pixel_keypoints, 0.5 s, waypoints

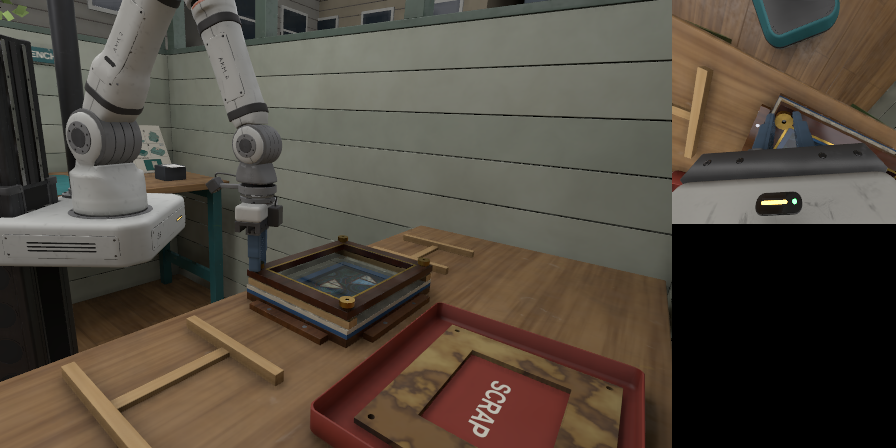R -152 74 749, -5 97 25, 13 -24 96, 25. Base. Camera 351, 5 -96 -26

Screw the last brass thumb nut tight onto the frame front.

R421465499433560507411549493 B500500500
